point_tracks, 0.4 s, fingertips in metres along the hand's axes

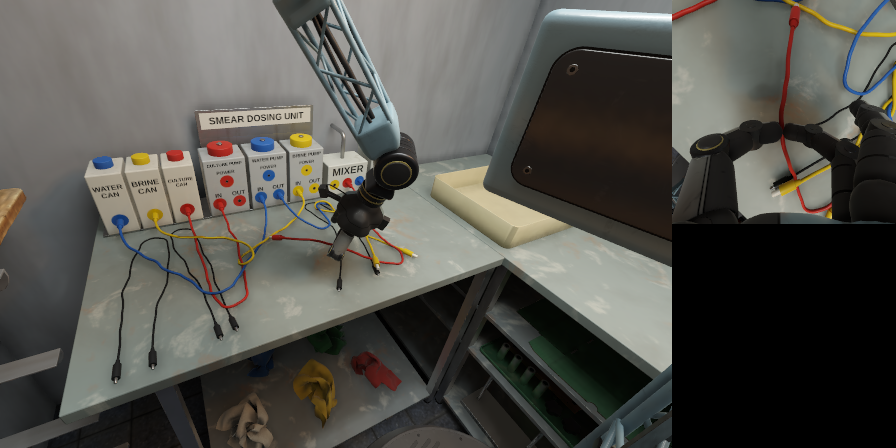R 0 55 767, -40 62 67, 29 -62 73, 0, tips 0 -14 158, 30 94 176, 0 9 160, -30 94 176. Camera 1332, 7 -82 -56
0: (356.5, 214.2, 0.687)
1: (333.6, 248.3, 0.760)
2: (336.0, 242.8, 0.775)
3 thumb: (0.000, -0.014, 0.158)
4 index: (0.030, 0.094, 0.176)
5 middle: (0.000, 0.009, 0.160)
6 ring: (-0.030, 0.094, 0.176)

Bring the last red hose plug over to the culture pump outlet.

0: (378.2, 227.5, 0.677)
1: (351.2, 261.1, 0.747)
2: (352.6, 255.2, 0.762)
3 thumb: (0.000, -0.008, 0.155)
4 index: (0.030, 0.095, 0.176)
5 middle: (0.000, -0.002, 0.154)
6 ring: (-0.030, 0.094, 0.177)
